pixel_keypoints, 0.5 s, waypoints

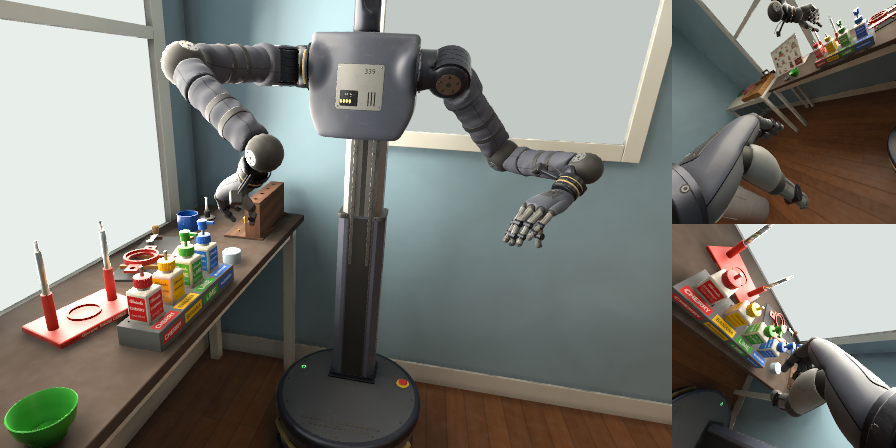R -217 -11 981, 11 67 73, -94 -16 30, 18, tips 15 24 124, 15 71 125, 6 44 74, -10 40 66, -22 39 59. L 434 39 983, -26 95 19, 82 12 55, 96, tips 15 12 123, 21 -106 124, 4 -106 125, -13 -107 122, -28 -104 102. Base. Camera 1362, 4 -94 -33

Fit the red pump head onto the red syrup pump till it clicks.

R390433500412493501399489499t500500500i500499500m500500500l500500500 L705449500700526501671520500 B500500326
